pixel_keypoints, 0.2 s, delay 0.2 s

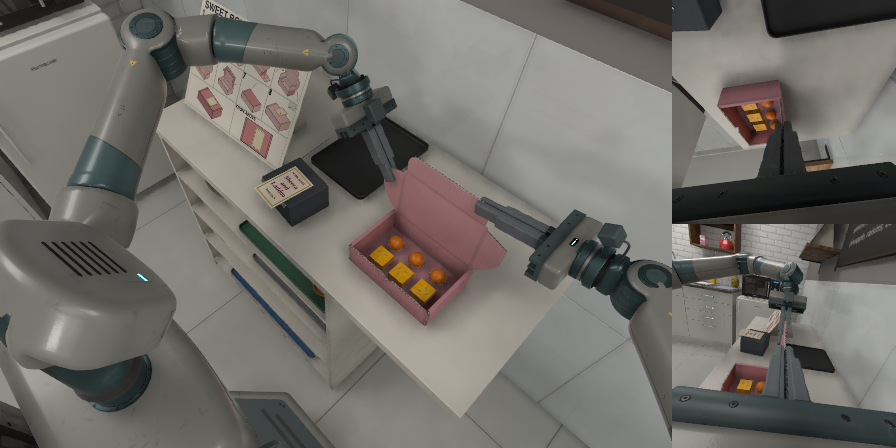R 257 -29 744, -67 -48 57, 73 -57 38, 2. L 115 -104 900, 43 83 37, 73 -55 41, 2. Camera 819, 0 -59 -80

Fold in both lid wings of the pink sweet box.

R695555496634498506639487490 L531347500556422498551428501
